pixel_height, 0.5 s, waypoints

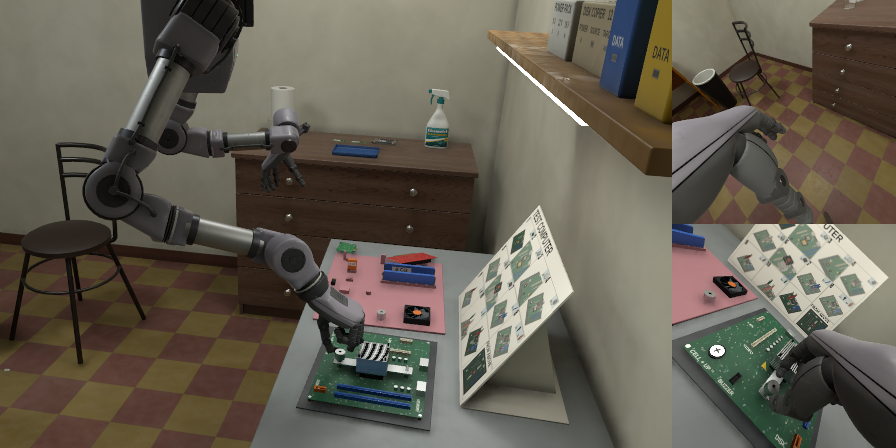R 37 649 962, -1 100 -1, 100 1 2, 13, tips 15 27 124, 22 66 126, 5 44 74, -11 40 66, -27 37 59. L -121 574 1712, 38 92 7, 76 -27 -59, 96, tips 15 12 123, 26 -105 124, 5 -106 125, -16 -106 122, -40 -102 103. Base. Camera 713, 2 38 93, 100 -4 0

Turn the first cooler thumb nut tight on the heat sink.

R342345064502387500501t499500500i500500500m500500500r500500499l500500500 L288183139500500500500 B500500500
